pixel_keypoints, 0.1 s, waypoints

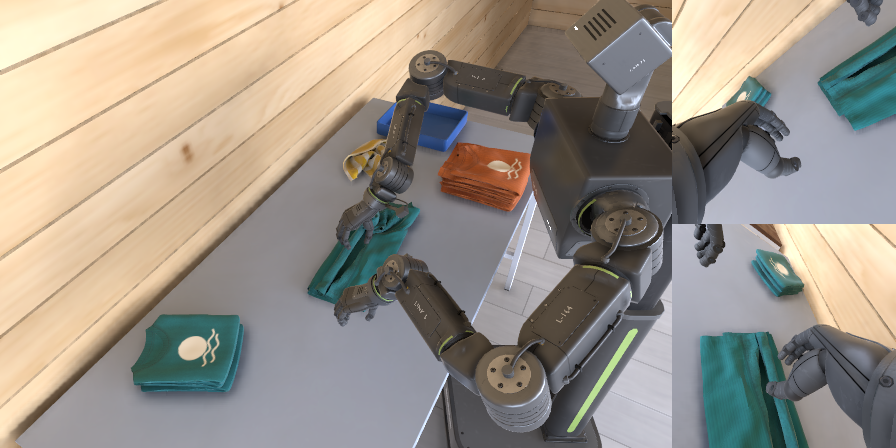R 53 46 1210, 5 73 68, -96 22 -16, 34, tips 13 16 105, 18 63 106, 3 63 105, -11 63 102, -23 65 92. L 48 200 1066, 5 73 69, 97 14 -22, 33, tips 12 -17 104, 17 -63 105, 3 -63 105, -11 -63 102, -23 -64 92. Base. Camera 981, -5 -73 -68

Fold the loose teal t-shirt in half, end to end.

R507478500516526502501536497t500500500i500499500m500500500l500500500 L523569524537622524510621519t500500500i500500500m500500500r500501500l500500500 B500500500
